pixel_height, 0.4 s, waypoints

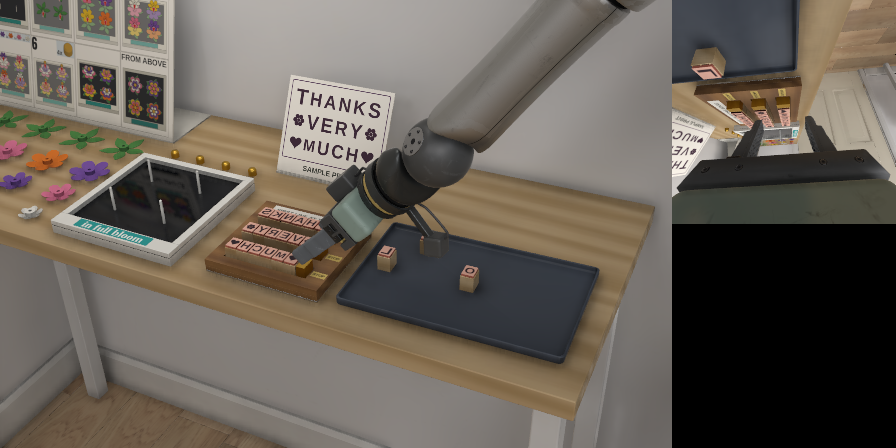R -49 628 931, -63 70 33, -46 0 -89, 60. Base. Camera 705, -2 55 84, 100 4 0

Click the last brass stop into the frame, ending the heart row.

R333201139500501500500 B500500500
